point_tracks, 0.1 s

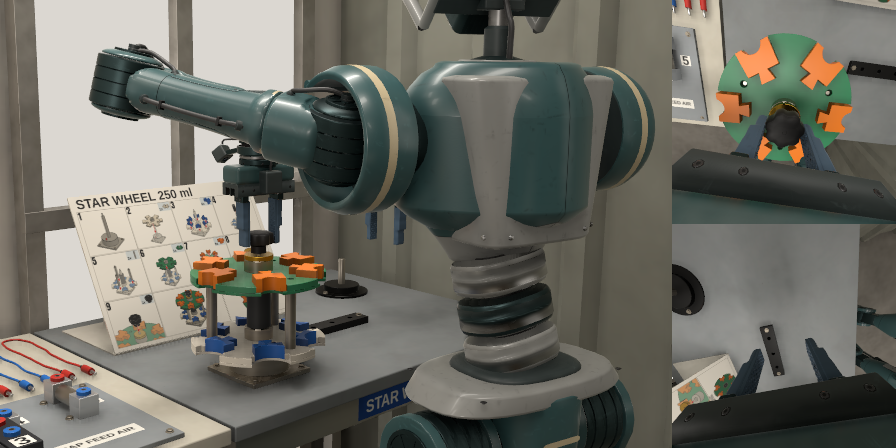R 96 23 1781, -1 98 19, 72 14 -68, 59. L -126 22 1502, -1 98 17, 78 -10 61, 47. Base. Camera 527, 1 -98 -18
0: (385.6, 173.5, 1.759)
1: (369.1, 231.6, 1.808)
2: (399.6, 237.6, 1.755)
10: (257.8, 163.6, 1.481)
11: (275.3, 234.1, 1.523)
12: (241.2, 238.7, 1.482)
base: (0.000, 0.000, 0.000)

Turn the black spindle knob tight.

0: (385.2, 173.7, 1.760)
1: (368.8, 231.8, 1.809)
2: (399.3, 237.7, 1.755)
10: (255.9, 163.4, 1.484)
11: (274.2, 235.6, 1.511)
12: (237.0, 236.3, 1.499)
